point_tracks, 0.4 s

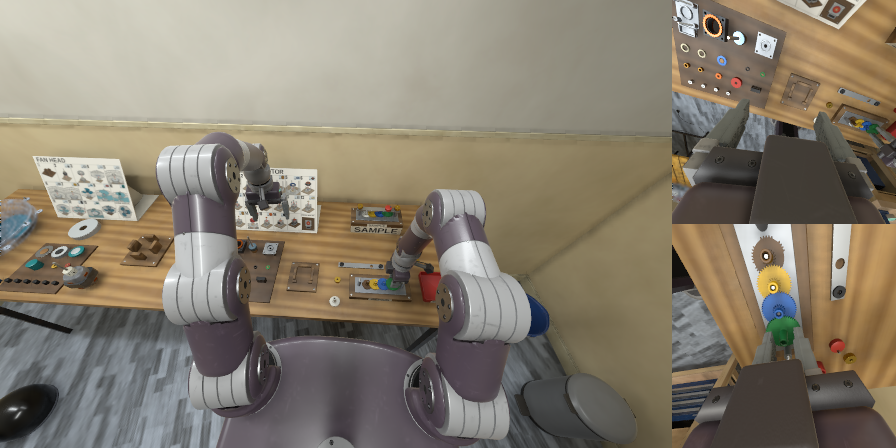R 219 213 845, 0 64 77, 6 -77 64, 28. L -216 -29 750, 0 64 76, 100 -7 6, 94. Base. Camera 861, 0 -64 -77
0: (400.3, 263.6, 0.752)
1: (393.8, 285.5, 0.829)
2: (392.4, 273.6, 0.860)
10: (261.5, 186.7, 0.658)
11: (287.7, 213.2, 0.753)
12: (253.2, 215.4, 0.747)
base: (0.000, 0.000, 0.000)

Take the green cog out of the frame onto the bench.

0: (400.2, 263.9, 0.753)
1: (393.3, 282.2, 0.839)
2: (392.7, 277.2, 0.852)
10: (261.3, 186.9, 0.657)
11: (287.6, 213.4, 0.752)
12: (253.0, 215.5, 0.746)
